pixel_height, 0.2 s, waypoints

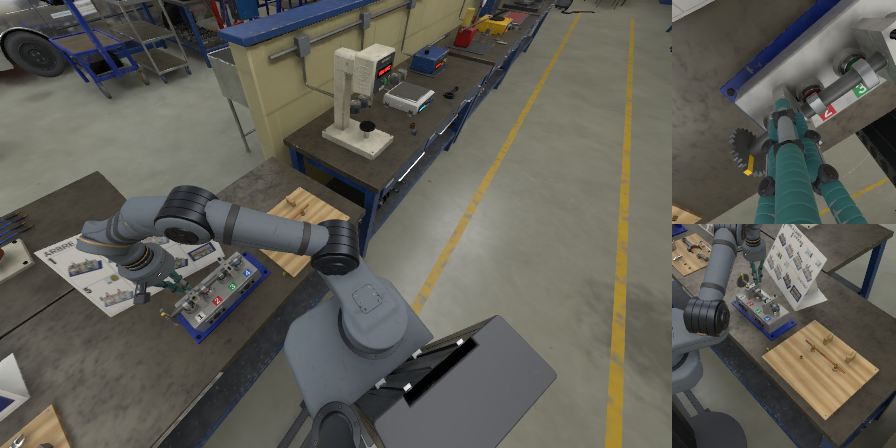R -488 703 253, 0 100 0, 56 0 83, 12. Base. Camera 849, 0 81 58, 100 0 0

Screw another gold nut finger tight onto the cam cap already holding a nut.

R183286146500556500496
